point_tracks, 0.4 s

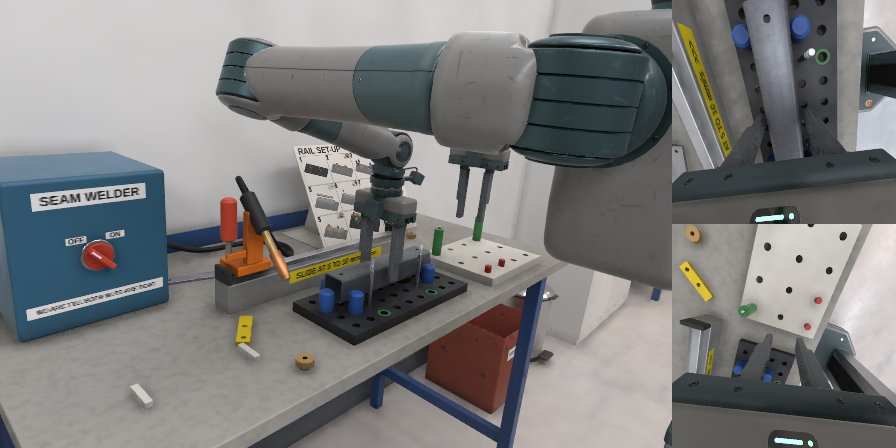R 325 -23 1161, -6 96 28, 81 21 -54, 40. L 91 98 1021, -6 96 28, 70 25 -67, 66. Base. Camera 444, 6 -96 -28
0: (476.6, 164.4, 1.127)
1: (457.6, 211.0, 1.177)
2: (481.3, 216.1, 1.145)
10: (382.8, 214.8, 0.987)
11: (393.4, 275.4, 0.992)
12: (362.6, 262.9, 1.050)
base: (0.000, 0.000, 0.000)

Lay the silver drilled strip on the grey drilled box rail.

0: (476.5, 164.4, 1.128)
1: (457.5, 211.1, 1.178)
2: (481.2, 216.1, 1.145)
10: (382.9, 210.2, 0.985)
11: (393.6, 271.0, 0.990)
12: (362.7, 258.8, 1.047)
